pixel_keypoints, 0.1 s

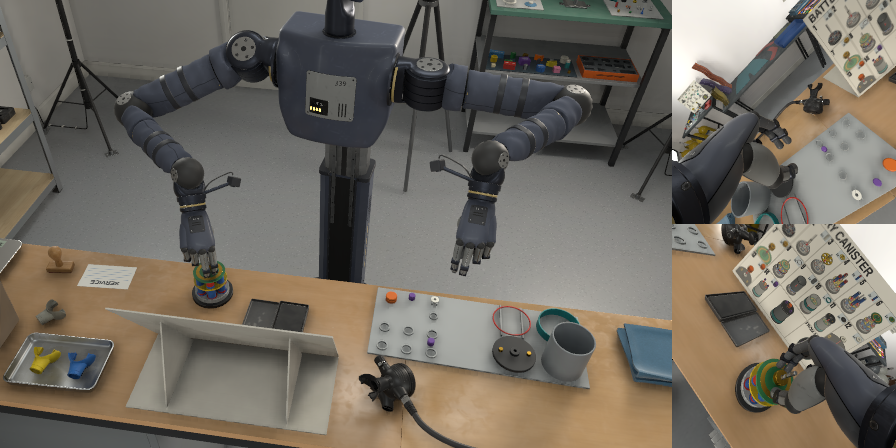R -301 96 1410, -4 74 67, 27 65 -71, 30, tips 15 24 124, 24 69 125, 6 70 126, -10 40 62, -21 39 57. L 263 77 1254, -3 75 66, 27 -63 73, 31, tips 15 -24 125, 24 -70 126, 6 -70 125, -10 -40 66, -21 -39 59. Base. Camera 1112, 3 -75 -66

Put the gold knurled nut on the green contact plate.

R367503500367548498378570500t500500500i500500500m500500500r500500502l500500503 L633489500624543498621564502m500500500r500499500l500500500 B500500500
